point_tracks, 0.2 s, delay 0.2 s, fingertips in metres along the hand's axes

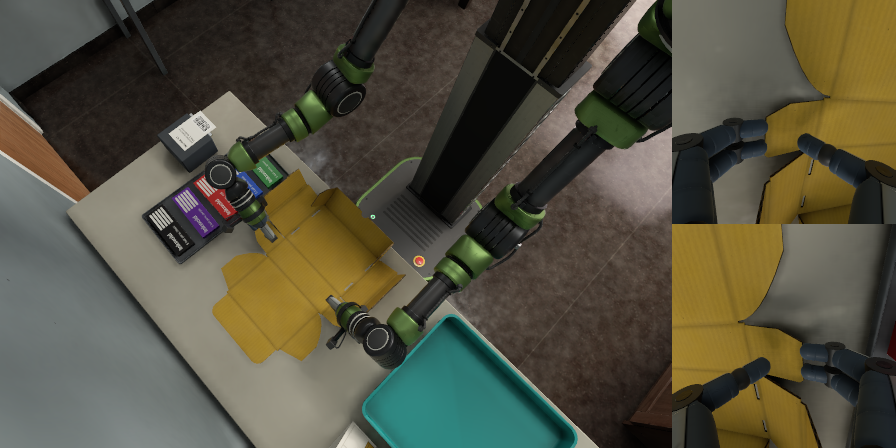R -202 22 1176, 12 46 88, -67 -61 42, 29, tips 0 -22 130, 12 24 132, -12 24 132. L 20 245 1103, -16 18 97, -67 -74 3, 28, tips 0 22 129, 12 -24 132, -12 -24 132. Base. Camera 1943, 2 -33 -94
0: (249.8, 209.7, 1.071)
1: (268.0, 236.2, 1.166)
2: (257.5, 225.4, 1.186)
3 thumb: (0.000, -0.022, 0.130)
4 index: (0.012, 0.024, 0.132)
5 middle: (-0.012, 0.024, 0.132)
10: (351.7, 318.4, 0.986)
11: (336.6, 309.7, 1.103)
12: (349.0, 323.6, 1.102)
13 thumb: (0.000, 0.022, 0.129)
14 index: (0.012, -0.024, 0.132)
15 middle: (-0.012, -0.024, 0.132)
base: (0.000, 0.000, 0.000)

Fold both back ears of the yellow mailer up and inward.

0: (257.4, 214.3, 1.020)
1: (275.3, 241.1, 1.116)
2: (265.3, 230.9, 1.135)
4 index: (0.012, 0.019, 0.130)
5 middle: (-0.012, 0.018, 0.130)
10: (340.9, 303.1, 0.954)
11: (327.0, 296.2, 1.072)
12: (338.6, 309.3, 1.070)
13 thumb: (0.000, 0.022, 0.130)
14 index: (0.012, -0.020, 0.130)
15 middle: (-0.012, -0.019, 0.130)
base: (0.000, 0.000, -0.001)
